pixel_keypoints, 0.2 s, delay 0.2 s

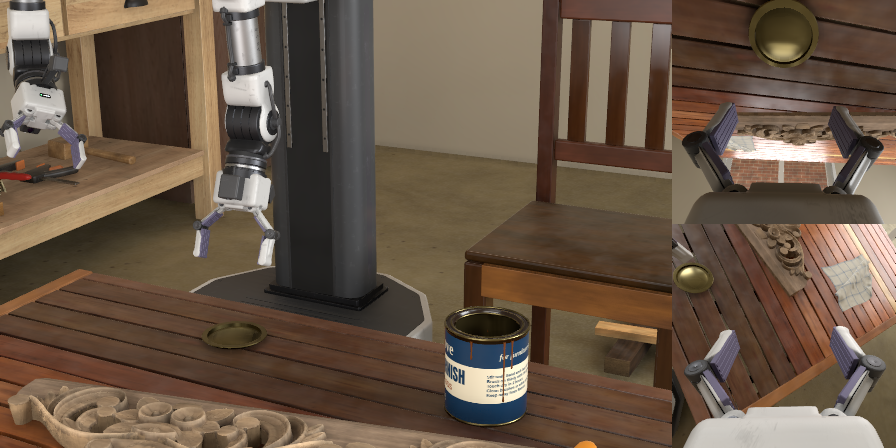R -448 -101 1741, 27 80 -53, -79 -13 -60, 96. L -158 57 1696, -14 99 -8, 92 10 -37, 96. Camera 708, -2 -95 -31

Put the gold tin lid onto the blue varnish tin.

R206352507250447507181429508 L408475507
